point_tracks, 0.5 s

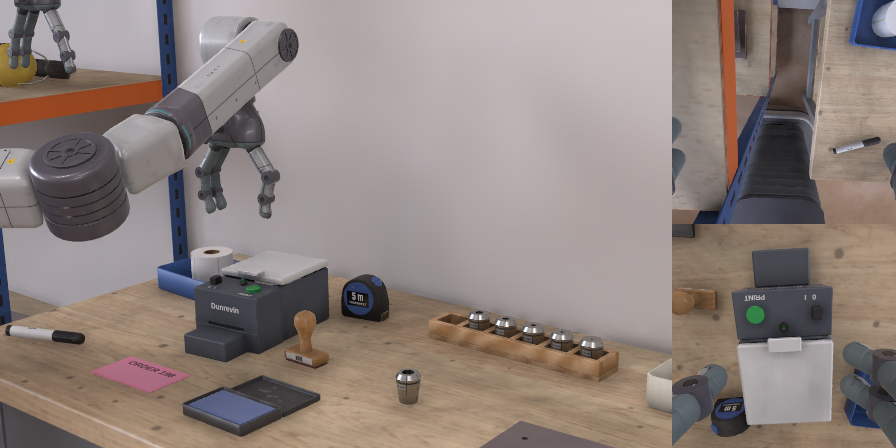R -141 -29 1645, 3 97 25, -82 -12 55, 75, tips 0 -46 145, 12 46 147, -12 45 146. L -494 -274 1892, 3 97 25, 75 15 -65, 126, tips 0 75 145, 12 -74 147, -12 -74 147. Camera 1484, -3 -97 -25
0: (234.8, 122.2, 1.616)
1: (264.4, 206.7, 1.619)
2: (214.3, 199.8, 1.672)
3: (0.000, -0.046, 0.145)
4: (0.012, 0.046, 0.147)
5: (-0.012, 0.045, 0.146)
10: (36.2, -11.4, 1.862)
11: (68.2, 63.4, 1.844)
12: (18.4, 58.8, 1.939)
13: (0.000, 0.075, 0.145)
14: (0.012, -0.074, 0.147)
15: (-0.012, -0.074, 0.147)

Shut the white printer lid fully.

done
